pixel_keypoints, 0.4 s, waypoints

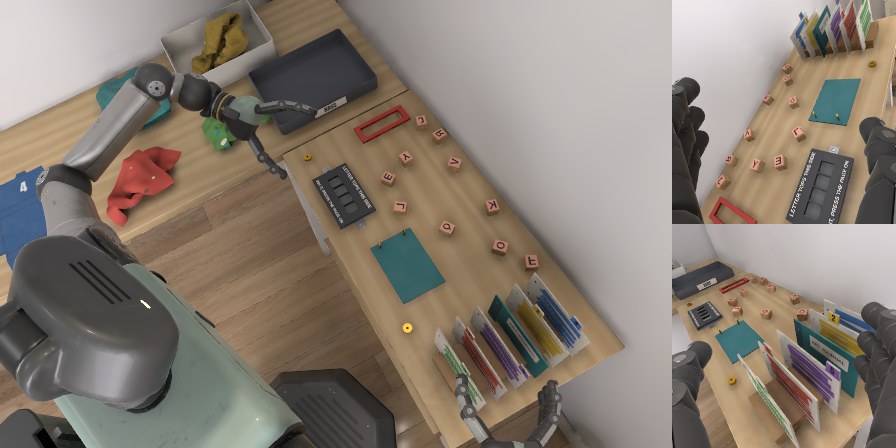R 269 264 786, 15 -77 62, 99 11 -9, 116, tips 0 -68 146, 23 65 147, 0 65 147, -23 65 147. L -87 -169 1017, 89 45 -4, -43 87 23, 124, tips 0 71 146, 23 -70 147, 0 -70 147, -23 -70 147. Base. Camera 1892, -15 -45 -88

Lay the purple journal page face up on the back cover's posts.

R687829507646717531716708482t500511500i500483500m500483500r500483500 L420350483462426523483352464t500497500i500503500m500503500r500503500 B500500500
